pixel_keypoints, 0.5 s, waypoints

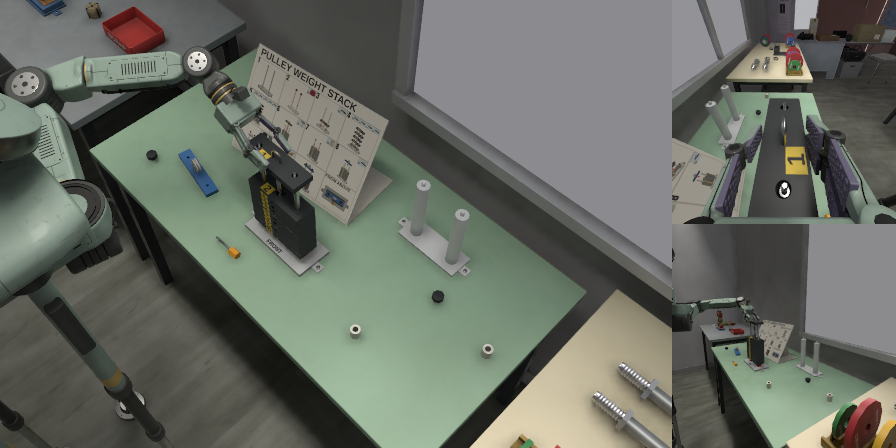R -135 -150 1444, 63 77 -3, -72 57 -39, 54. Base. Camera 1418, -1 -57 -82

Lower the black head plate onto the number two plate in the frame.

R406368545450417543428441546 B500500500
